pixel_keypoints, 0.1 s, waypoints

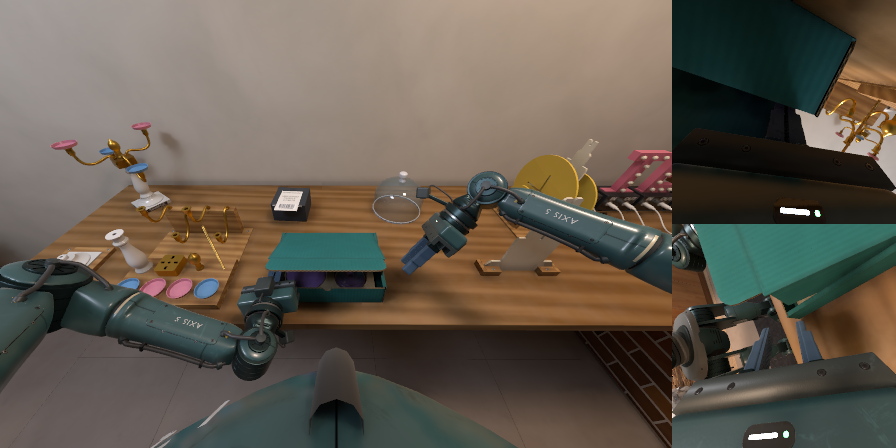R 160 87 494, -61 72 34, 21 -27 94, 34. L -140 107 546, -4 -50 87, -99 15 5, 3. Base. Head 0 41. Camera 525, 0 -75 -66

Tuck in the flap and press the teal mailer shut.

R622503502576560454575557460 L431623501437566503448563503 B500500500 E501499
